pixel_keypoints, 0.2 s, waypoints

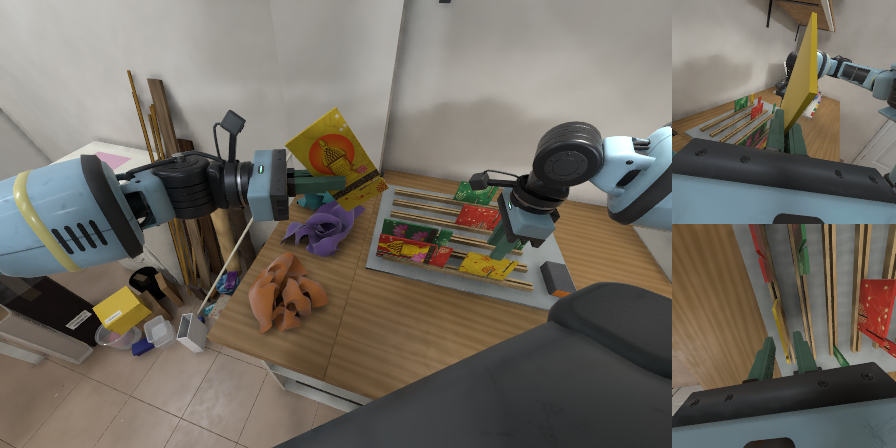R 319 46 498, 0 68 73, 27 -70 66, 26. L 1 -65 375, 99 -7 13, 14 72 -68, 3. Base. Camera 510, 0 -68 -73

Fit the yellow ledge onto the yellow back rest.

R687477520656554518652527517 L418439500501440504499428496 B500500500
